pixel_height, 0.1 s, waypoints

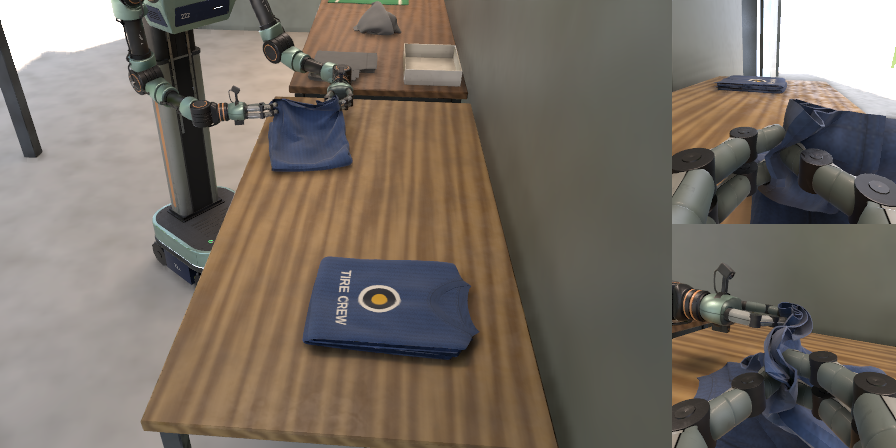R -201 809 1795, 99 -4 11, 10 -18 -98, 0, tips 0 -9 144, 12 6 144, -12 7 145. L 12 808 1821, -6 3 -100, -100 0 6, 0, tips 0 6 143, 12 -7 145, -12 -6 145. Base. Camera 924, 0 58 82, 100 0 0

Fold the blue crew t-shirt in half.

R273110096471494492500t500511495i500494497m500491496 L337107097499504500500t500491496i500509496m500507497 B500500500
